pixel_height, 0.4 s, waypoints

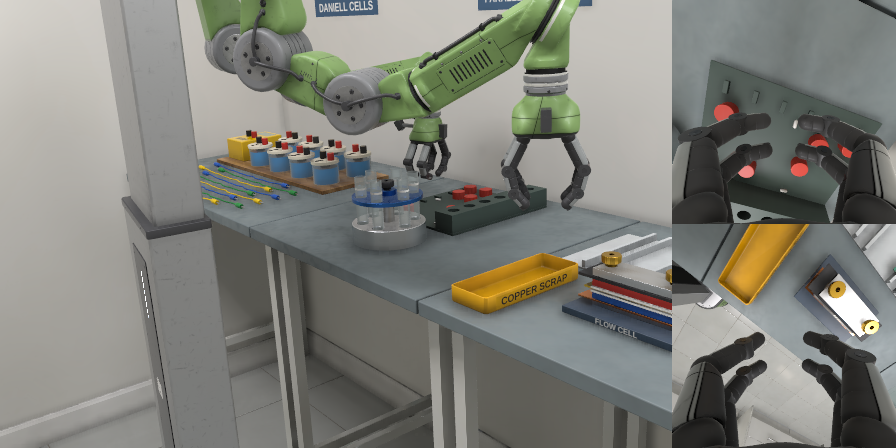R 279 302 1066, 0 100 0, 97 0 -24, 42, tips 19 -28 146, 18 29 146, -18 29 147, -18 -29 147. L 187 440 1798, -6 100 2, 61 2 79, 26, tips 18 21 131, 18 -21 131, -18 -20 131, -18 21 131. Base. Camera 508, -2 29 96, 100 8 0

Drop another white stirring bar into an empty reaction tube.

R544196205500500500501t500501500i500500500m500500500r500500500 L432187035506518504501t500501500i500500500m500500500r500500500 B500500500
